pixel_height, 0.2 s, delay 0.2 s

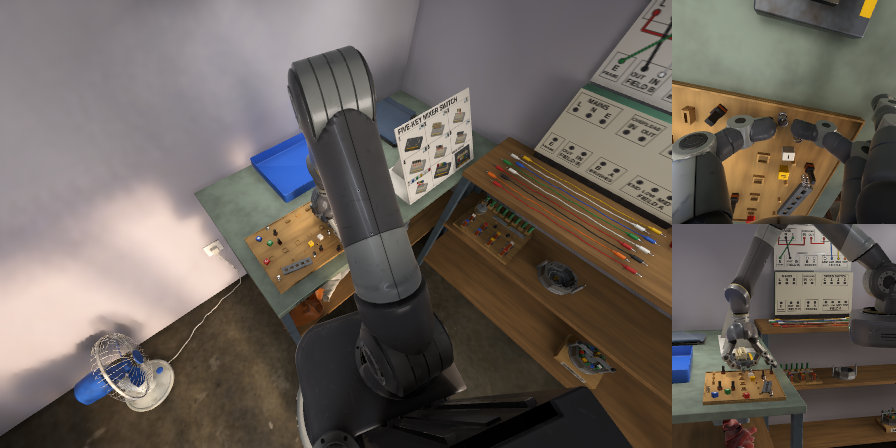R -23 802 551, 3 100 -3, 74 -5 -67, 15, tips 0 -21 158, 30 106 171, 0 18 160, -30 113 167. Camera 830, 0 82 57, 100 0 0

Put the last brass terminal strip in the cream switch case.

R328222030500500500498t500503500i500519486m500498500r500512490
